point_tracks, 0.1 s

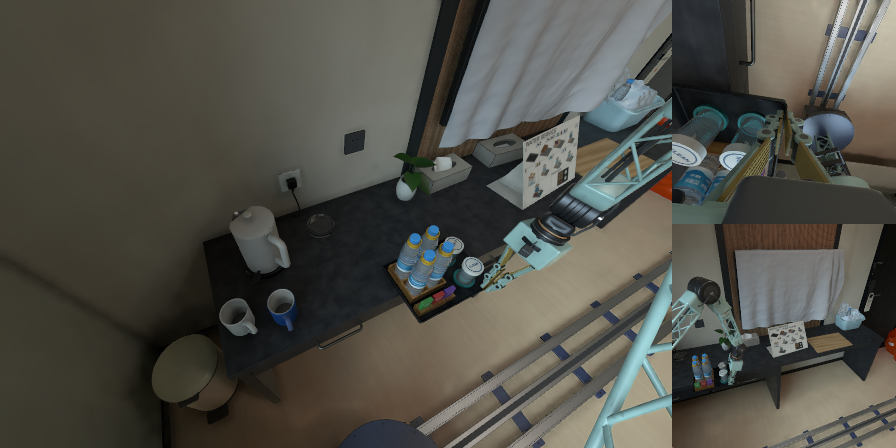R 505 198 862, -25 72 65, 44 68 -58, 5. Base. Camera 820, 0 -65 -76
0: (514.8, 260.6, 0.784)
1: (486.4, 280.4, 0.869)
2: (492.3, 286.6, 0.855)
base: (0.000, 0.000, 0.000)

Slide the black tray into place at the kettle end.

0: (515.0, 260.6, 0.784)
1: (487.1, 280.9, 0.868)
2: (492.0, 286.0, 0.856)
